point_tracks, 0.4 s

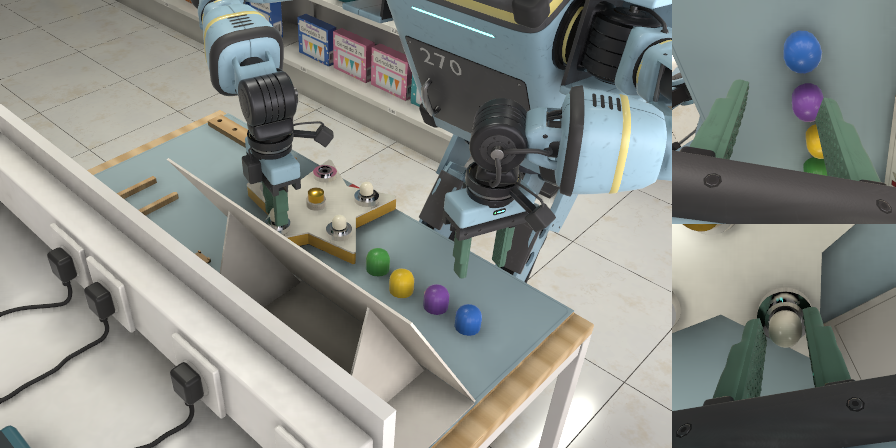R -97 -20 1210, 2 79 62, 45 55 -71, 29. L 202 53 1036, 1 78 62, -93 24 -29, 51. Base. Camera 809, -1 -78 -62
0: (270.4, 148.5, 1.135)
1: (269.8, 202.7, 1.227)
2: (281.5, 218.8, 1.192)
10: (489.9, 192.0, 0.961)
11: (456.8, 267.6, 1.025)
12: (501.0, 254.7, 1.046)
base: (0.000, 0.000, 0.000)

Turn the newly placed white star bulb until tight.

0: (269.9, 148.8, 1.135)
1: (267.2, 206.6, 1.219)
2: (283.9, 215.1, 1.200)
10: (489.7, 191.9, 0.961)
11: (456.8, 267.5, 1.025)
12: (500.9, 254.7, 1.046)
